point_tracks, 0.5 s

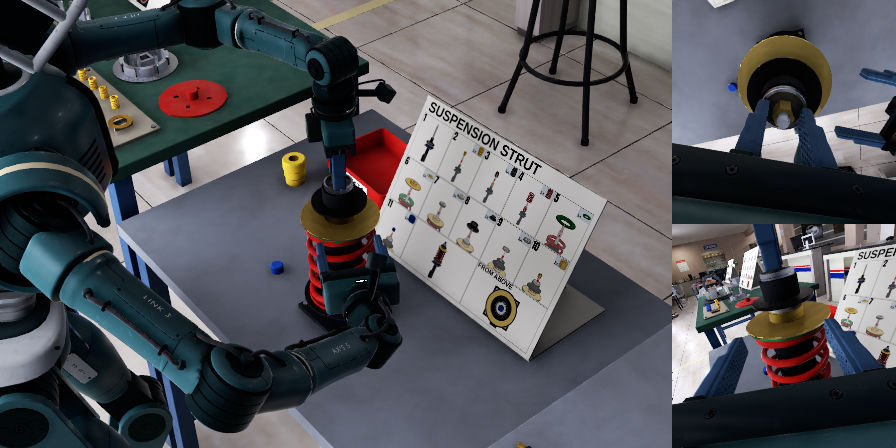R 21 37 1632, -16 -62 77, 99 -14 10, 80. L 3 -79 1668, 4 77 64, 14 63 -77, 31. Base. Camera 2022, -4 -78 -63
0: (362.6, 298.4, 1.539)
1: (317.1, 251.3, 1.627)
2: (380.0, 242.4, 1.636)
10: (333.9, 110.5, 1.592)
11: (339.0, 183.0, 1.648)
12: (334.4, 164.1, 1.687)
base: (0.000, 0.000, 0.000)

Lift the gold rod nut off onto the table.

0: (362.6, 298.5, 1.539)
1: (317.1, 251.3, 1.627)
2: (380.0, 242.4, 1.637)
10: (334.1, 110.5, 1.592)
11: (331.3, 182.8, 1.650)
12: (341.9, 164.5, 1.686)
